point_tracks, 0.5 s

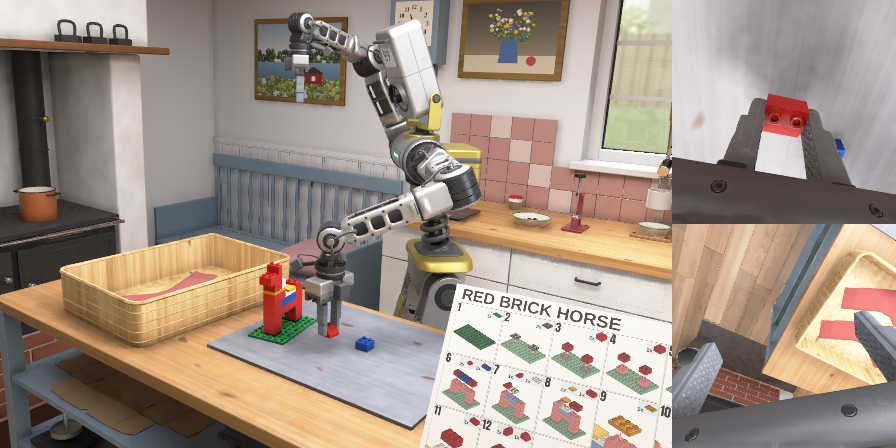R -107 -374 1817, -3 97 24, 5 24 -97, 110. L -16 230 1371, -3 97 24, 66 -16 73, 30. Base. Camera 618, 3 -97 -24
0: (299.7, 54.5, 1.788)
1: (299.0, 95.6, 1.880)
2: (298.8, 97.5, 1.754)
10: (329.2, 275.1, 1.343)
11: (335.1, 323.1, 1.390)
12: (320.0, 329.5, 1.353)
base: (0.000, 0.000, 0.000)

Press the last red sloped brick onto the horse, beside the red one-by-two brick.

0: (299.6, 54.5, 1.788)
1: (298.9, 95.6, 1.880)
2: (298.7, 97.6, 1.754)
10: (319.8, 246.5, 1.335)
11: (326.3, 297.3, 1.373)
12: (310.1, 299.9, 1.354)
